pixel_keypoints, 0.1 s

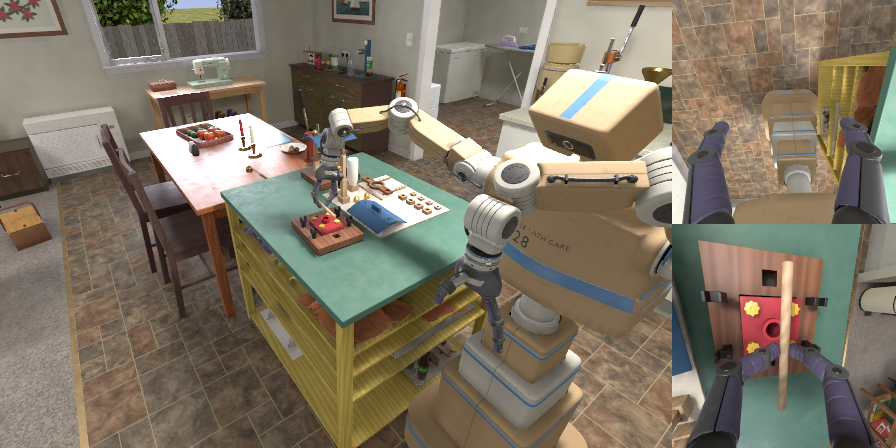R -48 -72 1326, -16 92 34, -84 5 -54, 6, tips 0 -11 146, 0 11 146. L 259 191 724, 2 85 53, -53 -44 72, 126, tips 0 75 146, 0 -74 147. Base. Camera 768, -2 -85 -53

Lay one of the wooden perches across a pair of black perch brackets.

R481431485478480482474480486t500513495i500482491 L640572500 B500500500
